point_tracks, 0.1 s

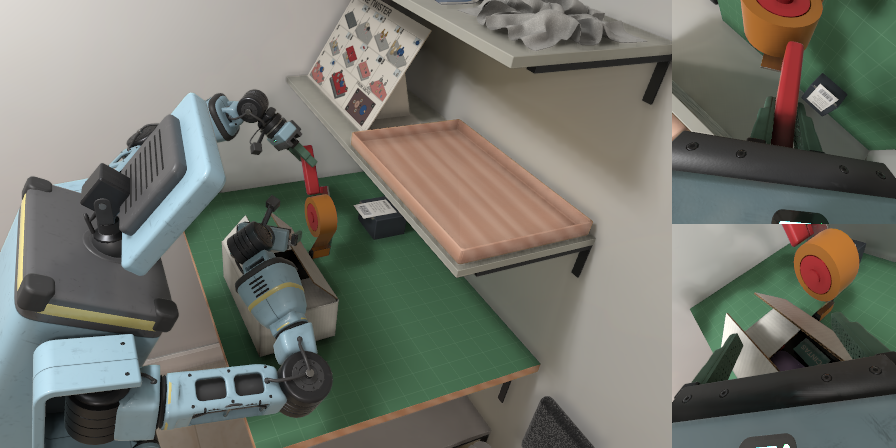R -149 17 1363, 14 -11 98, 98 16 -12, 110. L -70 -165 1507, 69 66 30, -38 -2 92, 22. Base. Camera 1861, 7 -81 -58
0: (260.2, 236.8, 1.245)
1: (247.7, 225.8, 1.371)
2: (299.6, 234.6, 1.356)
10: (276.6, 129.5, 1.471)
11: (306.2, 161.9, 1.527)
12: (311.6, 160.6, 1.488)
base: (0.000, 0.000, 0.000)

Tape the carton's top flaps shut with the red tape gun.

0: (260.2, 237.2, 1.246)
1: (247.7, 226.2, 1.371)
2: (299.6, 235.0, 1.356)
10: (276.0, 125.8, 1.466)
11: (307.3, 158.1, 1.510)
12: (309.8, 157.4, 1.491)
